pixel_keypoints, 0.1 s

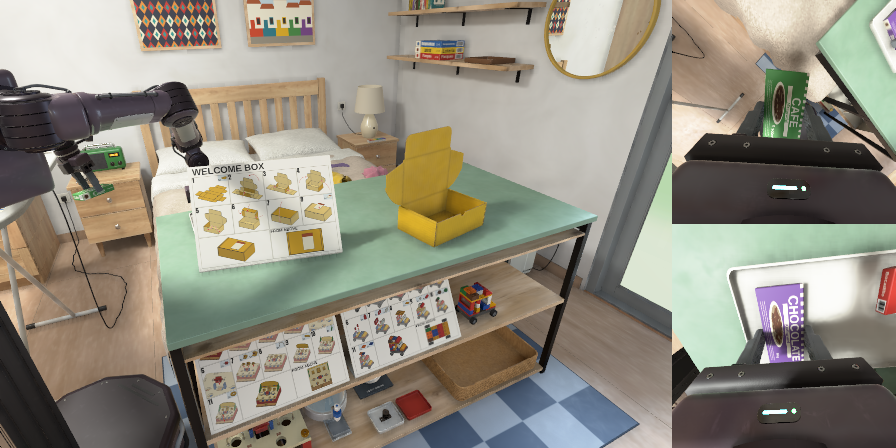R -457 -25 1366, 2 89 46, 91 -21 36, 55. L -821 -121 1292, 23 80 55, 89 5 -45, 55. Base. Camera 613, -2 -89 -45

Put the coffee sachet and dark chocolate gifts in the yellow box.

R364427488360478490380473487 L236397500263445502252445498 B500500500
